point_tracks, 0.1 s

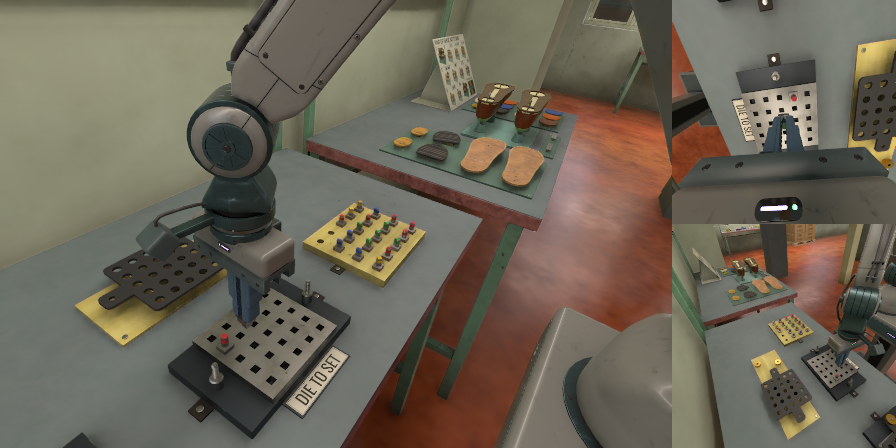R -110 102 458, -9 83 55, -80 -39 45, 6. Base. Camera 448, 9 -83 -55
0: (240.8, 225.4, 0.392)
1: (252.6, 311.5, 0.452)
2: (237.9, 301.1, 0.464)
base: (0.000, 0.000, 0.000)

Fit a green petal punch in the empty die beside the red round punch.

0: (231.3, 249.9, 0.388)
1: (243.6, 332.5, 0.449)
2: (231.6, 324.5, 0.458)
